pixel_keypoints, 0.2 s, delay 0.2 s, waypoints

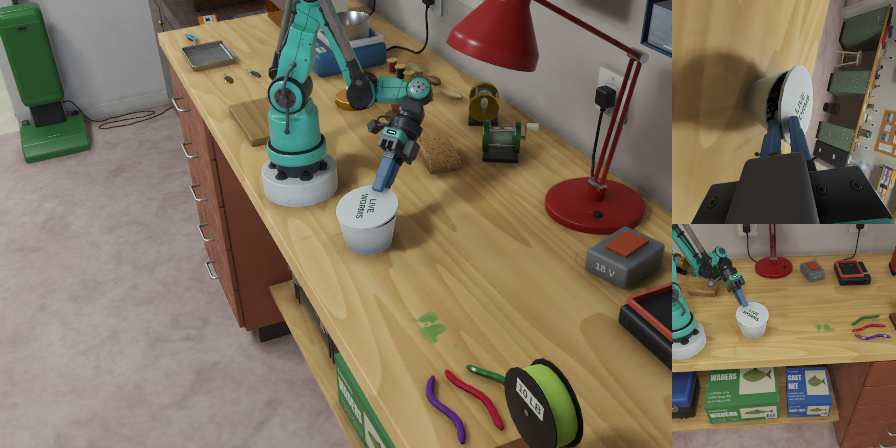R 78 -64 1304, -38 92 -10, -44 -28 -85, 10. Camera 1632, -7 -83 -55

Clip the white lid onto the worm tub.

R568348498548448501542442504
